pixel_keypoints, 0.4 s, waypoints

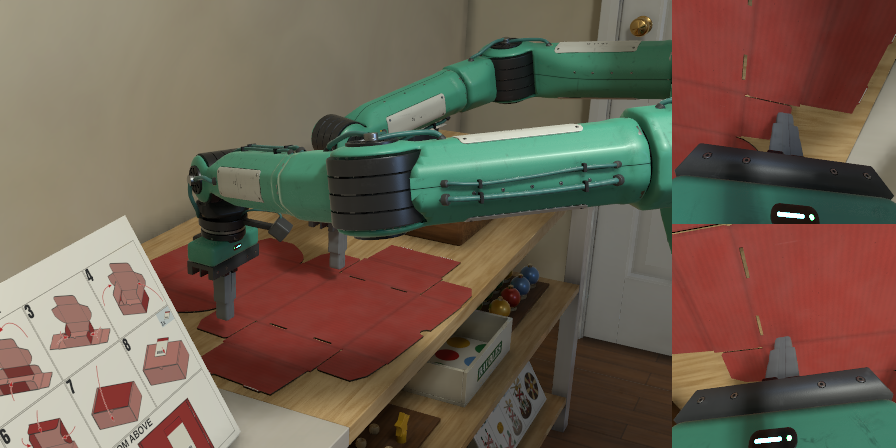R 2 61 1621, -2 93 36, -51 30 -81, 0. L -163 127 1438, -2 94 35, -51 29 -81, 0. Base. Camera 664, 2 -94 -35

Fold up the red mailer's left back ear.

R502451500503550500497556500 L370519488367638486377628489 B500500500
